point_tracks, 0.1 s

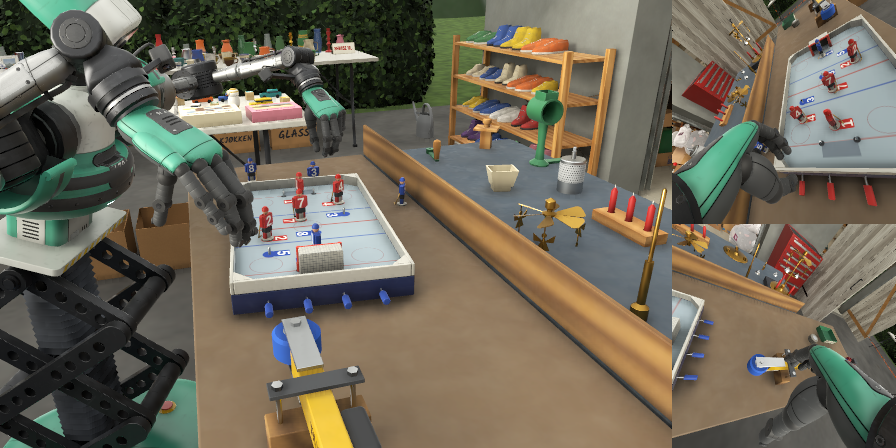R -153 -2 630, 3 92 40, 94 11 -33, 96, tips 15 -12 123, 21 106 124, 4 106 125, -13 107 122, -28 104 102. L -32 -175 1280, 4 92 39, -60 -29 75, 28, tips 15 -25 124, 24 -69 125, 6 -68 125, -10 -41 66, -21 -39 59. Base. Camera 468, -3 -92 -39
0: (187.1, 116.7, 0.583)
1: (158.8, 215.8, 0.649)
2: (246.2, 227.1, 0.611)
3: (0.015, -0.012, 0.123)
4: (0.021, 0.106, 0.124)
5: (0.004, 0.106, 0.125)
6: (-0.013, 0.107, 0.122)
7: (-0.028, 0.104, 0.102)
10: (318.9, 95.3, 1.233)
11: (315.4, 145.6, 1.298)
12: (327.5, 149.7, 1.262)
13: (0.015, -0.025, 0.124)
14: (0.024, -0.069, 0.125)
15: (0.006, -0.068, 0.125)
16: (-0.010, -0.041, 0.066)
17: (-0.021, -0.039, 0.059)
base: (0.000, 0.000, 0.000)

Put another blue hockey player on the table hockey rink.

0: (187.4, 116.9, 0.583)
1: (159.0, 216.0, 0.649)
2: (246.5, 227.3, 0.611)
10: (313.5, 95.4, 1.287)
11: (311.8, 143.4, 1.354)
12: (320.5, 147.8, 1.314)
17: (-0.022, -0.039, 0.059)
